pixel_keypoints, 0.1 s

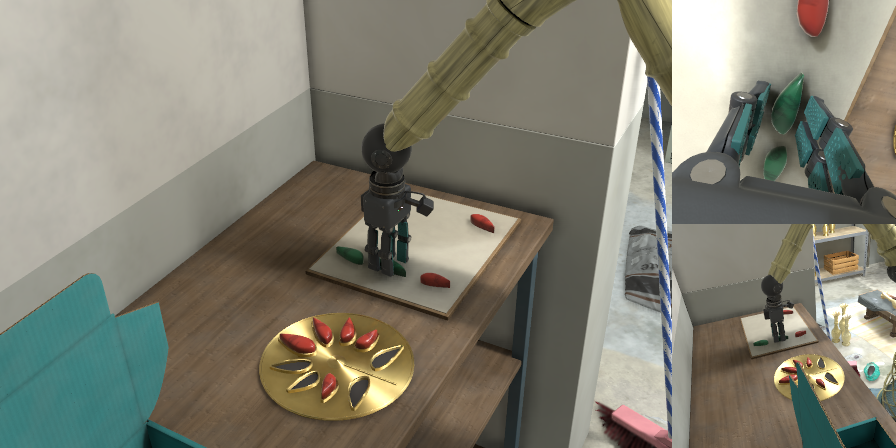R 99 63 1487, 5 84 54, -60 46 -66, 40. Camera 896, -6 -84 -54

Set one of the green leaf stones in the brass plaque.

R550466500556541494546554506
